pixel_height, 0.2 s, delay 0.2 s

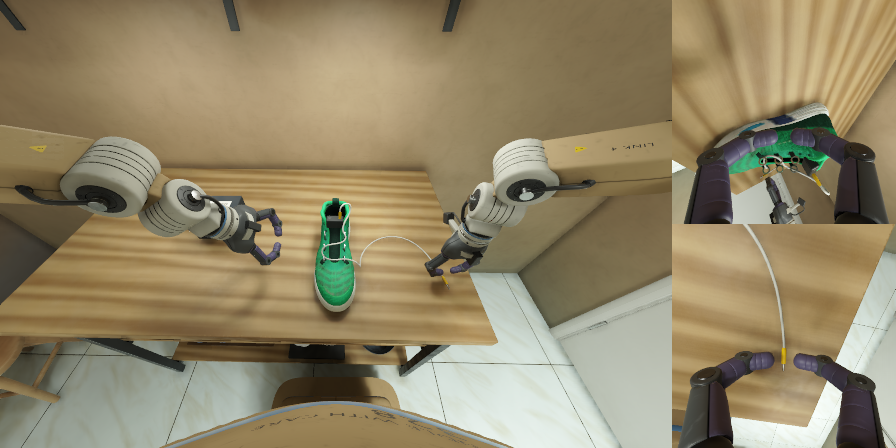R 273 499 281, 0 100 0, 99 0 15, 19, tips 0 -18 130, 0 18 131. L -130 418 323, 42 82 39, 0 -43 90, 13, tips 0 15 130, 0 -14 130. Base. Head 0 48. Camera 520, 0 75 67, 100 0 0

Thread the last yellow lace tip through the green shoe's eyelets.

R442276005500499500492t500503498i500492497 L280239102500500500501t500501500i500500500 B500500500 E500499
